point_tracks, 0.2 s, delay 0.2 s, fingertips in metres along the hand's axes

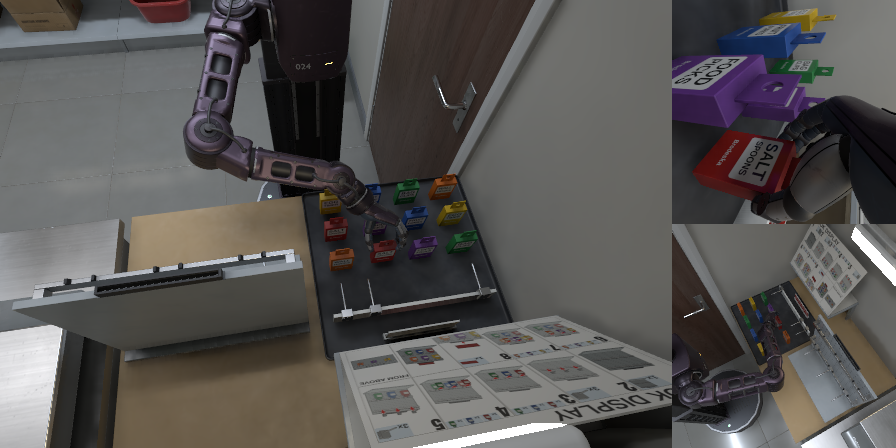R 112 49 883, 9 93 36, 98 -14 11, 48, tips 13 9 105, 17 69 105, 3 70 105, -10 64 102, -23 65 92. Base. Camera 1768, 4 -46 -89
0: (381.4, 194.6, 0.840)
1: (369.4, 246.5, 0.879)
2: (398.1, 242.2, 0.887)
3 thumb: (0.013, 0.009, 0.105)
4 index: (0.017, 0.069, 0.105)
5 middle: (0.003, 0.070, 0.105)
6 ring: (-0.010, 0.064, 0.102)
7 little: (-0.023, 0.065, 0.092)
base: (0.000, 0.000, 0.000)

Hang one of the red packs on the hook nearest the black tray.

0: (383.7, 171.6, 0.762)
1: (373.7, 229.1, 0.802)
2: (398.3, 225.6, 0.808)
3 thumb: (0.014, 0.030, 0.102)
4 index: (0.017, 0.056, 0.104)
5 middle: (0.003, 0.063, 0.104)
